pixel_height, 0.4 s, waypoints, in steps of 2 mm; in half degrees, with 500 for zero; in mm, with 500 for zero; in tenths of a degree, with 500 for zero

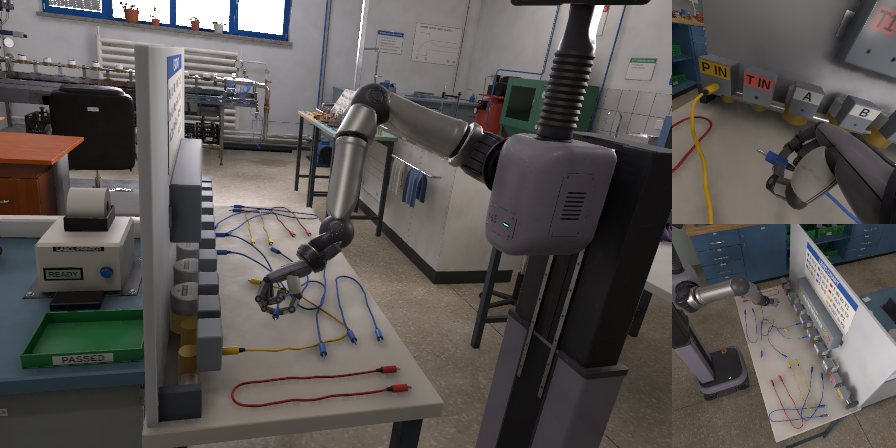R -67 456 770, -2 85 -53, -100 0 4, 1, tips 15 28 90, 16 47 92, 6 37 55, -8 34 49. Base. Camera 1352, 3 32 95, 99 -10 0

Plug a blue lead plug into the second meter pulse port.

R274314449500500500499t502516491i503485490m500500498r500501499 B500500500
